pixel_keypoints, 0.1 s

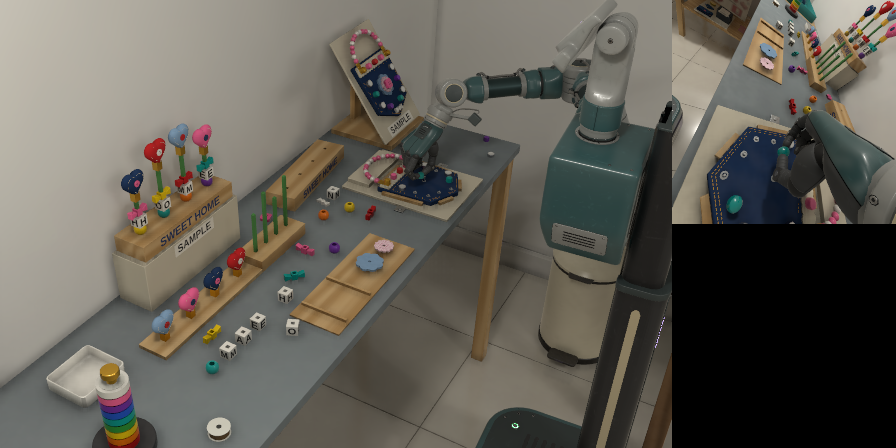R 210 -117 2098, 0 82 57, -78 36 -52, 4, tips 17 33 106, 18 60 108, 7 44 66, -10 41 59, -21 40 54. Base. Camera 1155, 0 -82 -57

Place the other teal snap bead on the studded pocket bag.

R581375494580437493576441495t500502499i500497499m500500500r500500500l501500500 B500500500
